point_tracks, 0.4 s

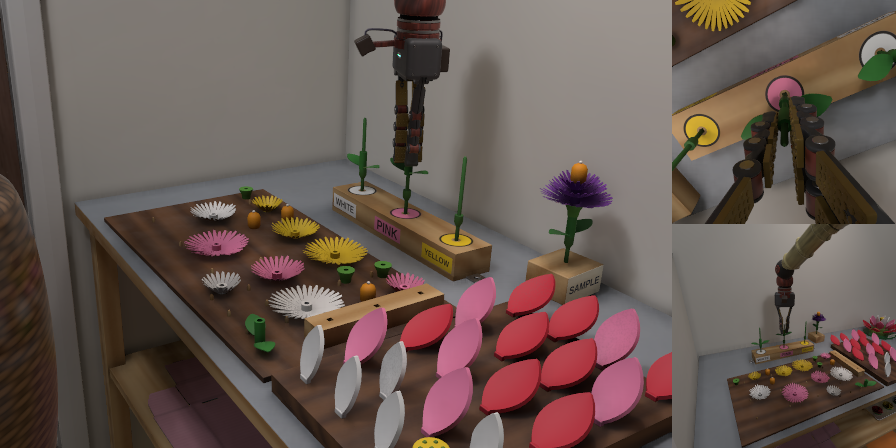R 115 -112 1212, -3 93 37, -18 -36 91, 10. Camera 489, 3 -93 -37
0: (414.1, 74.4, 1.168)
1: (411.5, 154.1, 1.199)
2: (406.5, 148.7, 1.226)

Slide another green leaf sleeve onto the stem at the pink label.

0: (413.1, 91.2, 1.177)
1: (410.5, 169.6, 1.209)
2: (405.9, 164.3, 1.234)
